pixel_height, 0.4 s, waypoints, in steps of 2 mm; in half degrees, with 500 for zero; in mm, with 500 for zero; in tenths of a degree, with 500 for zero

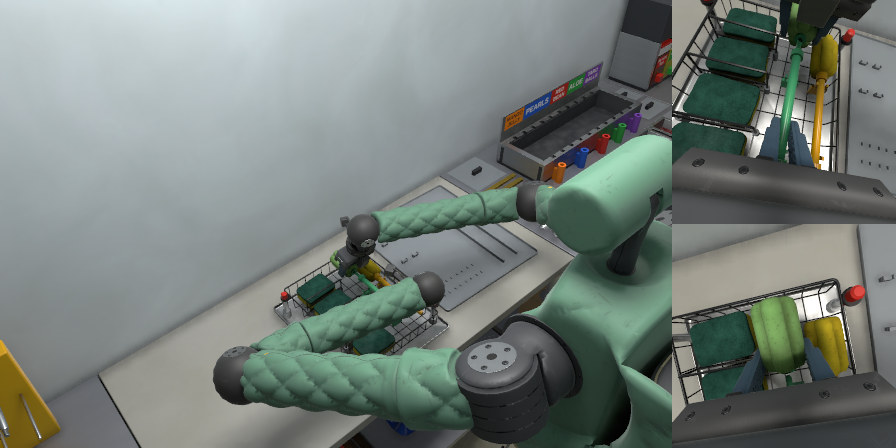R -39 1259 1243, -21 94 26, 78 0 63, 49. L 71 1255 1103, -40 77 50, 78 0 62, 13. Base. Camera 2171, -4 66 75, 100 6 0

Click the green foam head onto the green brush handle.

R349267456500500500485 L390300458500500500487 B500500500
